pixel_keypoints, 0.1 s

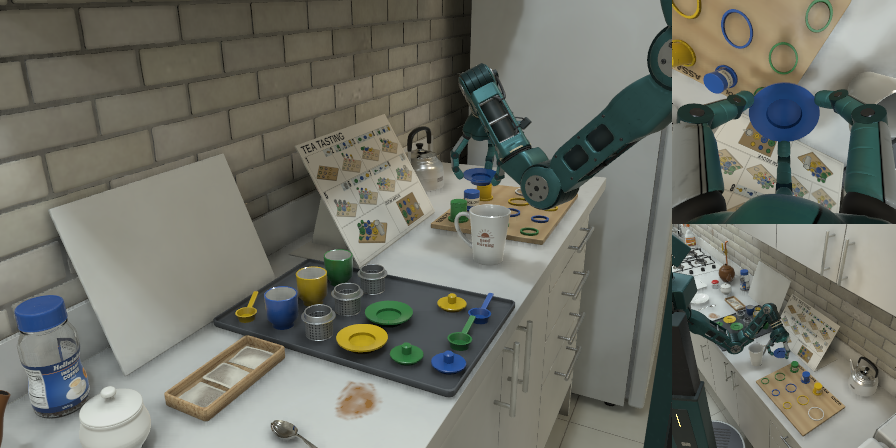R 346 -122 1420, 4 89 46, -54 40 -74, 80, tips 0 -48 152, 42 24 152, -42 24 152. Base. Camera 539, -5 -94 -34

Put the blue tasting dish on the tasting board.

R659354534665419521649432533t500510499i487493498m513492498 B500500500
